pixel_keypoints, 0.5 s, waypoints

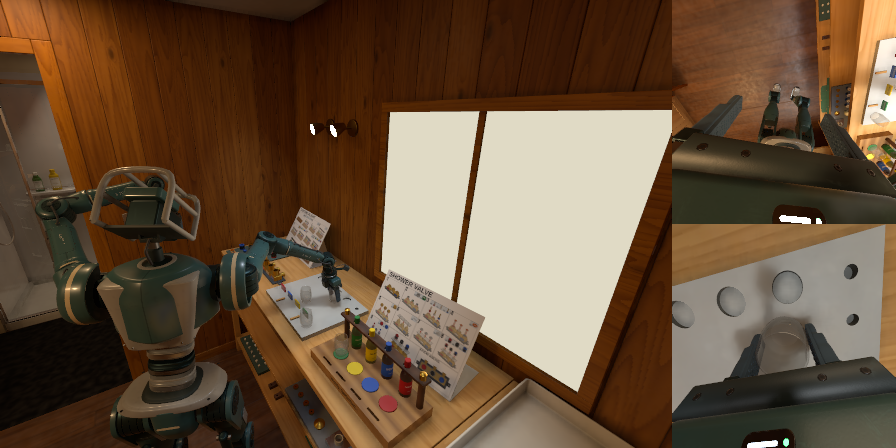R -7 351 1481, 16 89 42, 53 29 -80, 57. L -693 42 1228, 0 94 34, 99 -6 15, 110. Base. Camera 893, 0 -94 -34

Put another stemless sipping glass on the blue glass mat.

R494567493495593489501602497 L324472500 B500500500
